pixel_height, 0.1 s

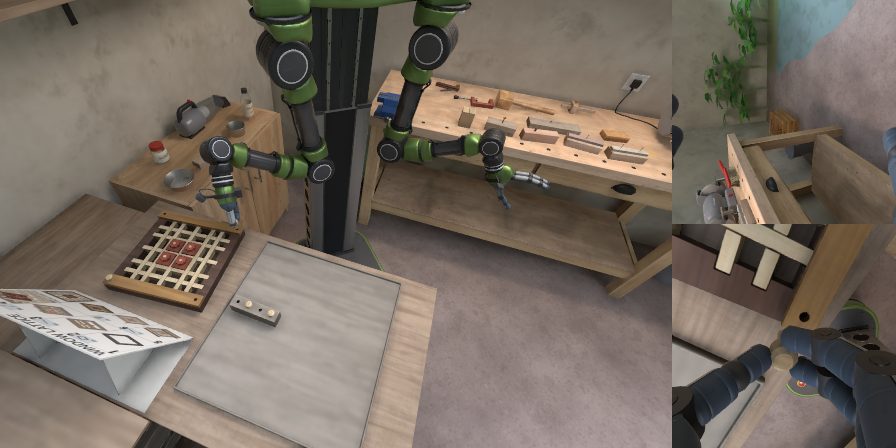R -302 771 684, -1 100 3, -28 -3 96, 7, tips 0 -16 144, 12 7 146, -12 10 146. L 688 734 800, 81 42 -41, -37 91 19, 126, tips 0 75 145, 12 -74 147, -12 -74 147. Base. Camera 882, 3 75 66, 100 -4 0

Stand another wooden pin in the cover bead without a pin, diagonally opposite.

R233218094501499500493t500512495i500491496m500488495 Li500500500m500500500 B500500500
